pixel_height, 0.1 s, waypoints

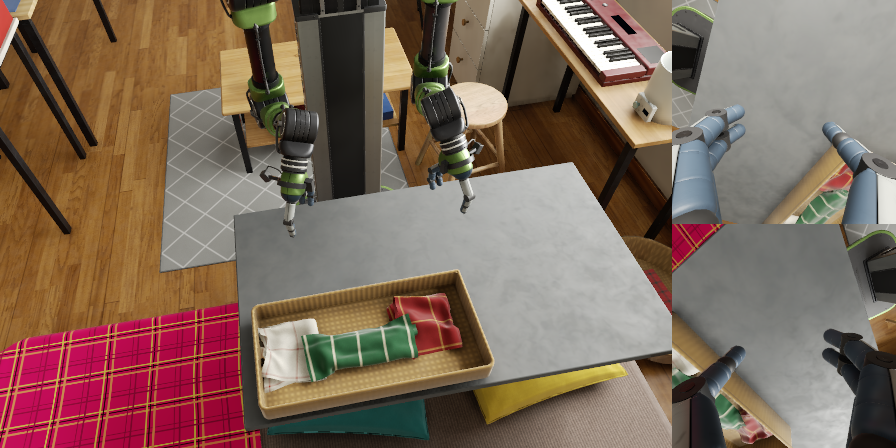R -141 979 827, 0 100 0, 29 0 96, 86, tips 0 -52 145, 12 51 146, -12 50 146. L 233 982 879, 0 100 -1, 54 0 -84, 86, tips 0 52 146, 12 -51 147, -12 -51 147. Base. Camera 1115, -4 78 63, 100 5 0

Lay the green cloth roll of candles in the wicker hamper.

R298215135500499500501t500500500i500501500m500500500 L450193133501500500499t500501500i500500500m500500500 B500500500
